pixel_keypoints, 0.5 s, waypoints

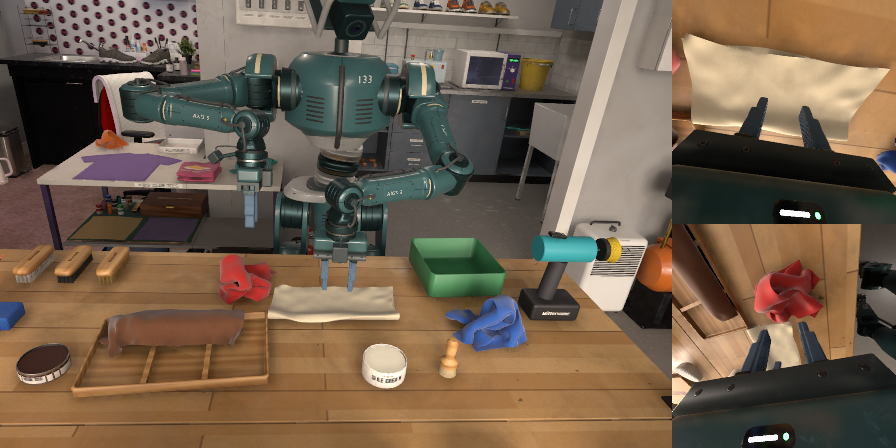R -190 -11 1033, -5 96 26, -4 -26 96, 40. L 3 133 1017, -6 91 40, 100 6 1, 45. Base. Camera 604, 6 -90 -43

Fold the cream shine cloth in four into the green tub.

R415412500 L501541509512611513483610510 B500500500
